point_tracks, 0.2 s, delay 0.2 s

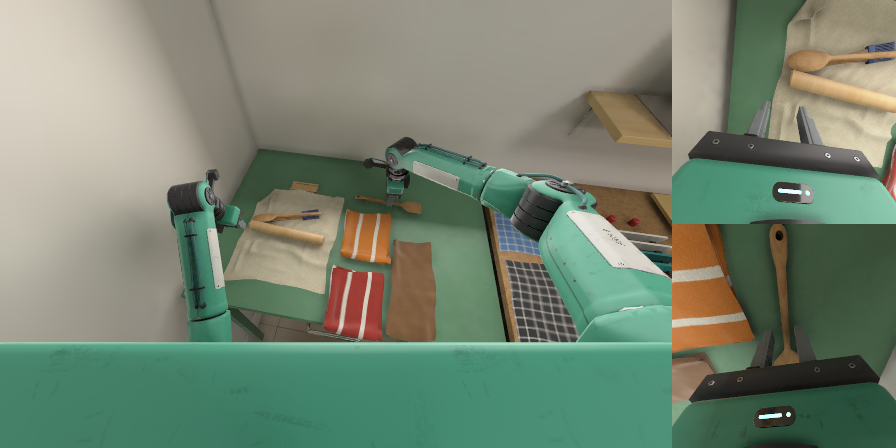R 188 -90 900, 2 52 85, 13 -85 52, 30. L -299 1 758, 6 26 96, 98 15 -10, 40. Base. Head 0 55. Camera 1505, 0 -57 -82
0: (395.0, 173.9, 0.798)
1: (388.6, 203.2, 0.887)
2: (388.9, 191.7, 0.913)
10: (212.2, 210.9, 0.643)
11: (243.1, 225.0, 0.755)
12: (223.9, 222.0, 0.761)
base: (0.000, 0.000, 0.000)
head: (0.000, 0.961)

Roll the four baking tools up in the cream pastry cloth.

0: (394.4, 176.0, 0.812)
1: (388.2, 205.2, 0.899)
2: (388.5, 194.1, 0.926)
10: (212.2, 210.8, 0.643)
11: (243.1, 225.0, 0.755)
12: (223.8, 222.0, 0.761)
